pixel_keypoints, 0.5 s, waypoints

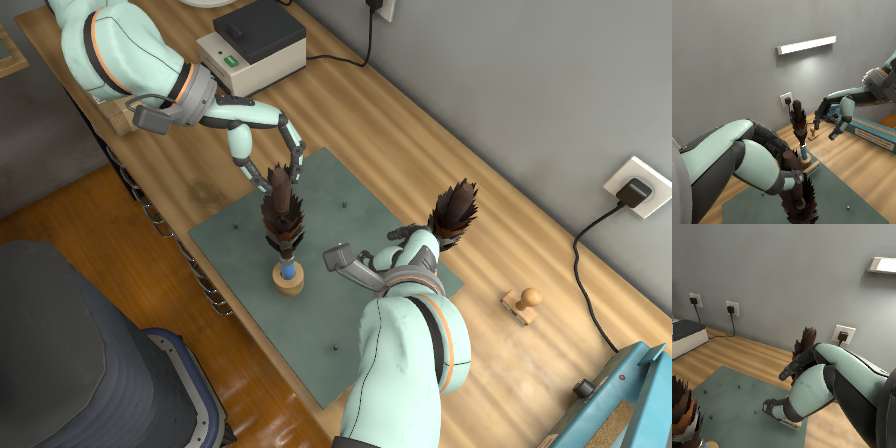R 54 26 541, -42 -4 91, 78 -52 34, 19, tips 13 18 105, 13 61 105, 5 37 62. L -66 -52 523, 27 82 50, -87 43 -23, 19, tips 14 -23 104, 18 -55 105, 4 -54 105. Base. Camera 764, 5 -49 -87

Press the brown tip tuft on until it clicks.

R608547500533542502554520499t500500500i500499500m500500500 L404293523434447524452434517t501490498i500507498m499503499 B500500500
